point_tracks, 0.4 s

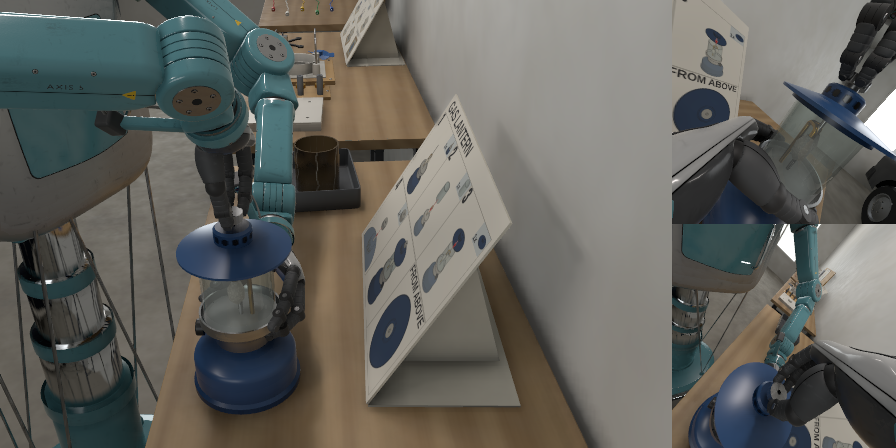R -121 -16 755, 2 87 49, 15 -49 86, 19, tips 14 28 124, 24 63 125, 6 62 125. L -119 110 827, -54 62 -56, -83 -27 49, 95, tips 15 11 123, 23 -104 124, 4 -95 126. Base. Camera 608, -2 -87 -49
0: (219.2, 109.6, 0.696)
1: (224.9, 217.5, 0.739)
2: (234.7, 201.5, 0.772)
3: (0.014, 0.028, 0.124)
4: (0.024, 0.063, 0.125)
5: (0.006, 0.062, 0.125)
10: (295.5, 248.7, 0.895)
11: (207.3, 295.4, 0.855)
12: (276.5, 326.3, 0.799)
13: (0.015, 0.011, 0.123)
14: (0.023, -0.104, 0.124)
15: (0.004, -0.095, 0.126)
base: (0.000, 0.000, 0.000)

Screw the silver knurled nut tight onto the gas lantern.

0: (220.2, 109.8, 0.696)
1: (222.6, 213.6, 0.747)
2: (238.4, 205.7, 0.763)
3: (0.017, 0.043, 0.120)
4: (0.022, 0.054, 0.122)
5: (0.006, 0.058, 0.124)
10: (295.5, 248.8, 0.895)
11: (211.5, 297.4, 0.852)
12: (271.5, 324.2, 0.802)
13: (0.014, -0.001, 0.125)
14: (0.020, -0.081, 0.128)
15: (0.006, -0.093, 0.126)
